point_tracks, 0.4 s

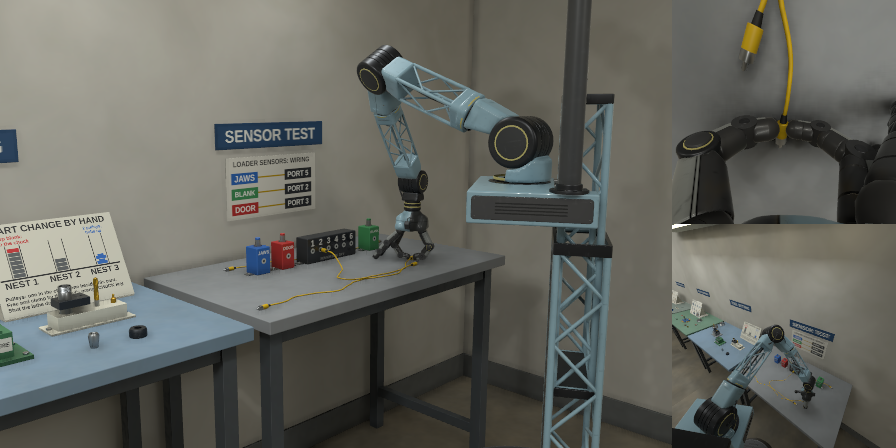R 266 124 2433, 0 99 17, -94 -6 33, 6, tips 0 -17 157, 30 121 160, 0 12 159, -30 121 160. Base. Camera 1397, 0 -98 -17
0: (411.0, 224.8, 2.412)
1: (413.9, 258.5, 2.429)
2: (406.7, 257.9, 2.437)
3: (0.000, -0.017, 0.157)
4: (0.030, 0.121, 0.160)
5: (0.000, 0.012, 0.159)
6: (-0.030, 0.121, 0.160)
base: (0.000, 0.000, 0.000)

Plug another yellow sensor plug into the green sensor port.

0: (410.9, 223.4, 2.411)
1: (413.0, 257.1, 2.428)
2: (407.4, 256.7, 2.435)
3: (0.000, 0.000, 0.147)
4: (0.030, 0.109, 0.168)
5: (0.000, -0.015, 0.141)
6: (-0.030, 0.109, 0.168)
